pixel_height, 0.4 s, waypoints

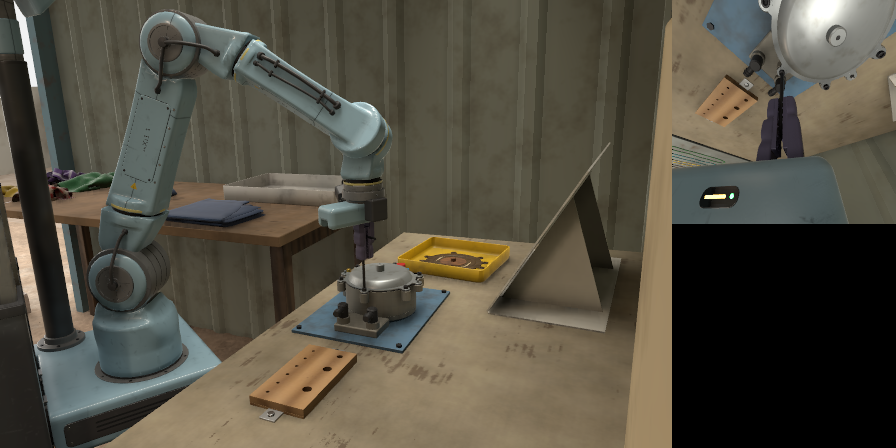R 37 264 860, 0 100 0, 83 0 56, 3. Base. Camera 405, -1 24 97, 100 4 0

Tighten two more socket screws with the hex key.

R368233166498456498497 B500500500
